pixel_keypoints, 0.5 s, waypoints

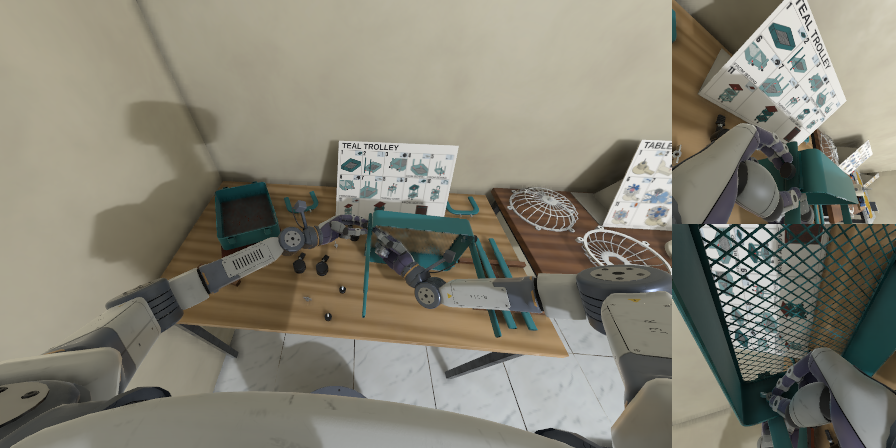R 122 27 682, -79 -61 -5, 11 -22 97, 0, tips 20 41 124, 22 53 126, 6 45 62, -11 44 55, -22 42 50. L 82 10 677, 99 11 -10, -14 45 -88, 31, tips 15 -22 124, 24 -69 125, 6 -68 125, -10 -40 62, -22 -39 56. Base. Head 5 49. Camera 678, 0 -65 -76

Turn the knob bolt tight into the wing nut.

R569547499539513499538511499t501521491i499477489m500501500r500500501l500500500 L487497502526501512525506494t500491499i500503499m500503499r500500501l501500501 B500500500 E500500
